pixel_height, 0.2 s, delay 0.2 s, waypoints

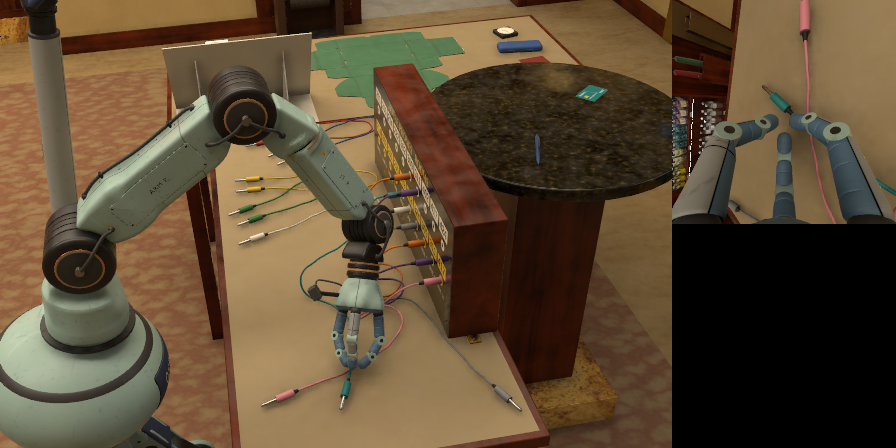R -11 1045 1029, -13 74 -65, 16 67 73, 16, tips 0 -16 147, 14 8 147, -14 8 147. Base. Camera 1085, -2 58 81, 100 4 0

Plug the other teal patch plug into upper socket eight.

R347377015500500500501t500500500i500501500m500500500 B500500500
